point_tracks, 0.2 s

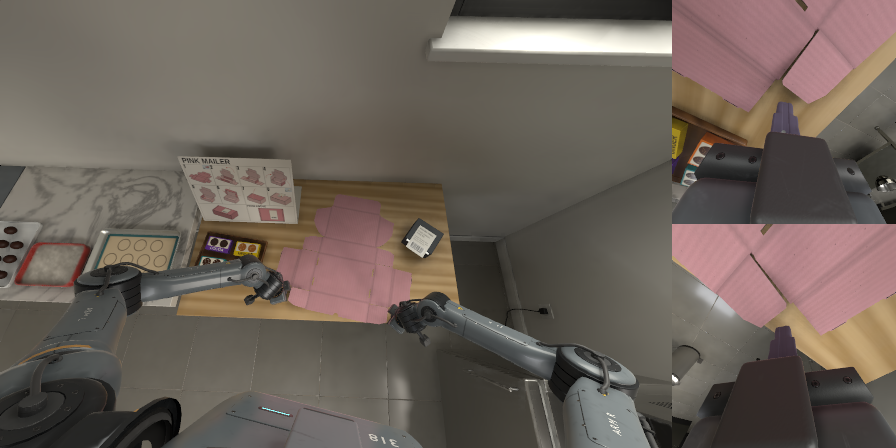R 220 345 865, 0 36 93, 64 -71 28, 0. L -207 260 898, -1 36 93, 27 90 -35, 0. Base. Head 12 69. Camera 974, 0 -36 -93
0: (403.0, 316.2, 0.753)
1: (392.8, 318.2, 0.862)
2: (395.9, 313.7, 0.868)
10: (274.1, 287.1, 0.786)
11: (281.8, 293.1, 0.895)
12: (280.8, 287.9, 0.902)
base: (0.000, 0.000, 0.000)
head: (0.208, 1.199)

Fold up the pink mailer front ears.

0: (401.5, 316.2, 0.777)
1: (391.6, 318.1, 0.886)
2: (394.6, 313.7, 0.892)
10: (275.1, 287.9, 0.811)
11: (282.8, 293.6, 0.919)
12: (281.8, 288.5, 0.926)
head: (0.211, 1.199)
